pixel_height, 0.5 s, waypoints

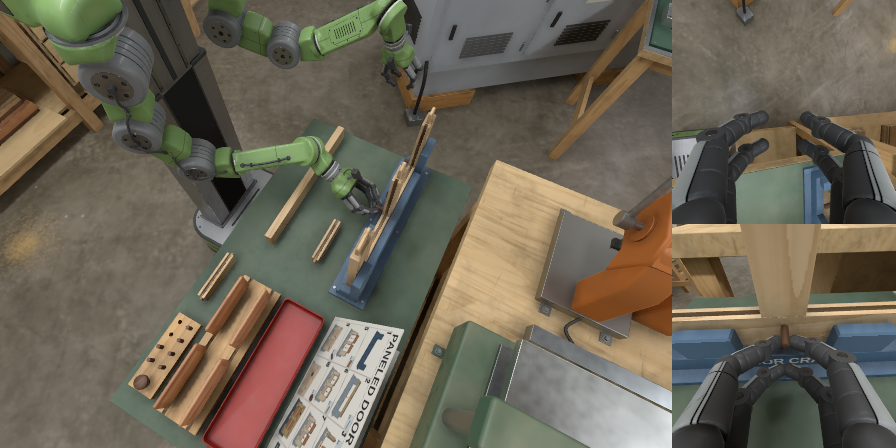R 121 908 482, 76 50 -43, -49 0 -87, 4, tips 18 -8 147, 18 12 147, -18 6 146, -18 -5 146. L 225 803 886, 34 94 10, 82 -25 -51, 34, tips 19 25 146, 18 -25 146, -18 -26 147, -18 25 147. Base. Camera 972, 1 91 42, 100 -1 0

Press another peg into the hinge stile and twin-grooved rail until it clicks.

R375207064500500500496t500512495i500482492m500487494r500514493 L403079169500500500499t500500500i500500500m500500500 B500500500
